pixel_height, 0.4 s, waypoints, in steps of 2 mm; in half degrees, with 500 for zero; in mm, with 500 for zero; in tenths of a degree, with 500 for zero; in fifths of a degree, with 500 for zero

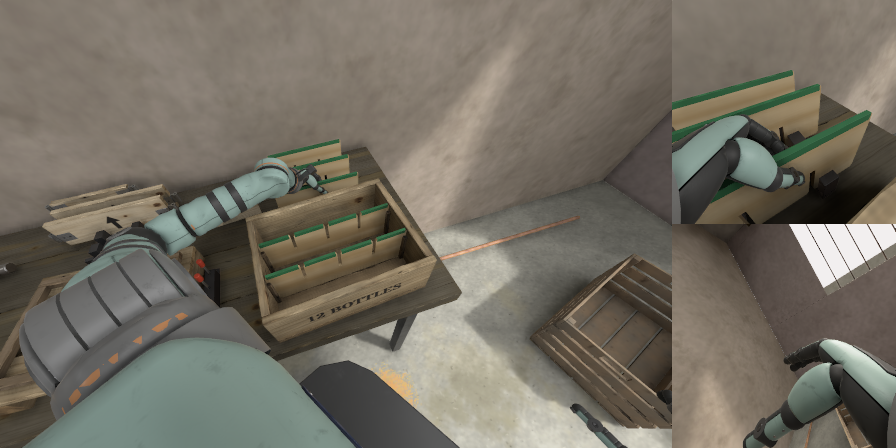R 334 419 20, -8 12 99, 96 -27 11, 81, tips 13 -10 103, 18 89 104, 3 90 105. L -76 506 544, 60 80 5, 19 -7 -98, 0, tips 13 -27 106, 17 -39 99, 4 -40 95. Base. Head 40 46. Camera 1368, -6 78 63, 100 8 0

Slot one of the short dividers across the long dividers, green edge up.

R625406474500500500500 L322185437501500500499t501472489i499510493m501511490 B500500500
